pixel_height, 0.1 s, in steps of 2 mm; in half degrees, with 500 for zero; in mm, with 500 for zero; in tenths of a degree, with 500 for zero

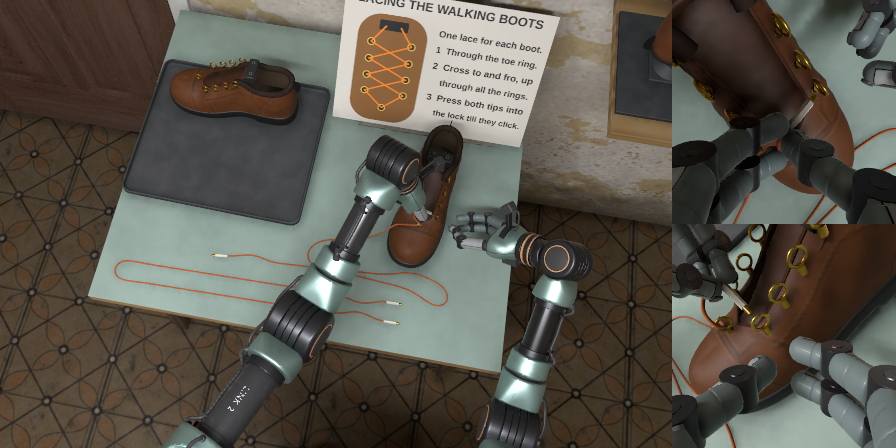R 257 1292 498, -66 58 49, 73 34 59, 8, tips 0 -13 146, 12 12 147, -12 12 147. L 168 1266 528, 27 96 5, 47 -9 -88, 0, tips 0 6 147, 12 -5 148, -12 -5 148. Base. Camera 2144, 1 93 36, 100 -1 0

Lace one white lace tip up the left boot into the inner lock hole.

R456225425501500501501t500500500i500500500m500500500 L416207438500500500501t500493497i500507497m500505498 B500500500
